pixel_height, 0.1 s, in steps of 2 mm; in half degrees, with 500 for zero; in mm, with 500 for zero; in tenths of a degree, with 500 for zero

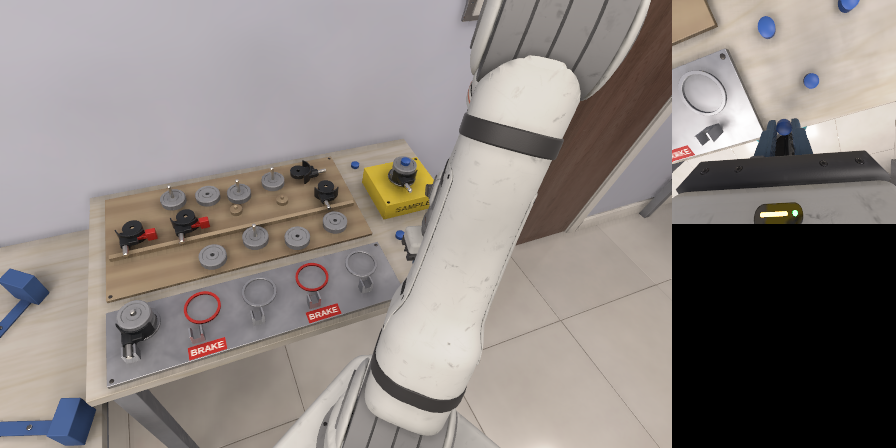R 221 668 453, 0 100 0, 99 0 13, 21. Base. Camera 1594, 5 76 65, 100 -6 0

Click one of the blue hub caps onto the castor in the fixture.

R404265475500500500489 B500500500
